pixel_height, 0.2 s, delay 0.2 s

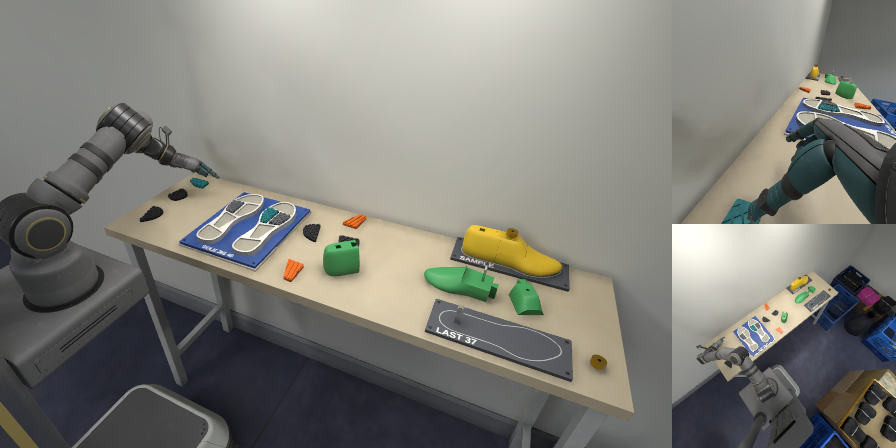R -421 596 1148, 28 79 54, 90 -1 -44, 60, tips 13 -10 103, 13 89 104, 5 36 62. Base. Camera 662, 0 57 82, 100 -1 0

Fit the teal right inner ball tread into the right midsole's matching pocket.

R195172039501499501500t500500500i500500500m500500500
